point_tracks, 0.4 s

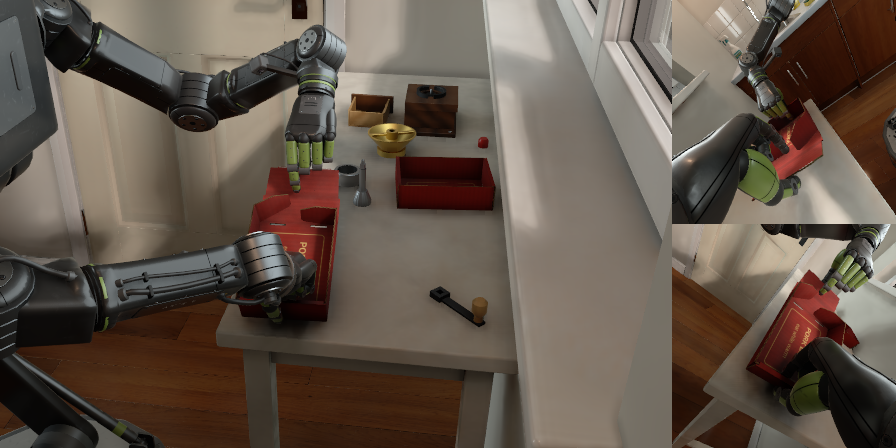R -82 125 1078, 3 75 66, 14 -65 74, 0, tips 15 40 123, 17 57 124, 7 45 62, -10 43 56, -22 42 51. L -57 -69 1213, -3 94 33, 13 -33 94, 22, tips 15 -20 124, 18 -68 124, 6 -46 69, -10 -42 61, -22 -40 54. Base. Camera 663, 0 -87 -50
0: (269.9, 249.3, 0.999)
1: (276.2, 316.1, 1.070)
2: (279.0, 305.7, 1.085)
3: (0.015, 0.040, 0.123)
4: (0.017, 0.057, 0.124)
5: (0.007, 0.045, 0.062)
6: (-0.010, 0.043, 0.056)
7: (-0.022, 0.042, 0.051)
10: (300.3, 105.5, 1.173)
11: (301.6, 176.5, 1.232)
12: (297.2, 183.6, 1.193)
13: (0.015, -0.020, 0.124)
14: (0.018, -0.068, 0.124)
15: (0.006, -0.046, 0.069)
16: (-0.010, -0.042, 0.061)
17: (-0.022, -0.040, 0.054)
base: (0.000, 0.000, 0.000)

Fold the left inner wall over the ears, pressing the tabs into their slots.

0: (270.0, 254.3, 1.001)
1: (275.6, 321.2, 1.072)
2: (278.4, 310.8, 1.087)
3: (0.017, 0.053, 0.117)
4: (0.018, 0.043, 0.119)
5: (0.007, 0.045, 0.063)
10: (300.7, 105.8, 1.172)
11: (301.9, 176.7, 1.232)
12: (297.4, 183.9, 1.193)
13: (0.015, -0.021, 0.124)
14: (0.015, -0.072, 0.125)
15: (0.006, -0.044, 0.073)
16: (-0.010, -0.042, 0.064)
17: (-0.021, -0.039, 0.059)
base: (0.000, 0.000, -0.001)
